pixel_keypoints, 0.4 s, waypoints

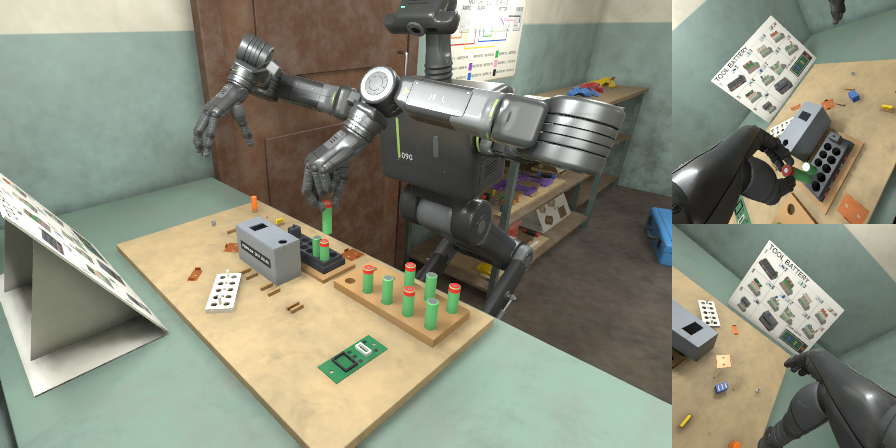R -251 -181 977, 1 90 43, -74 30 -61, 96, tips 15 -12 123, 21 106 124, 4 106 125, -13 107 122, -28 104 102. L -17 -42 792, 2 90 43, 95 -15 27, 11, tips 14 -33 124, 24 -58 126, 6 -59 125, -10 -42 56, -22 -41 51. Base. Camera 468, -1 -90 -43

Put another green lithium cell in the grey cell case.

R386303500t500500500 L472393541478480537468482541t502489496i499507498m500503499r500499499l500500500 B500500500
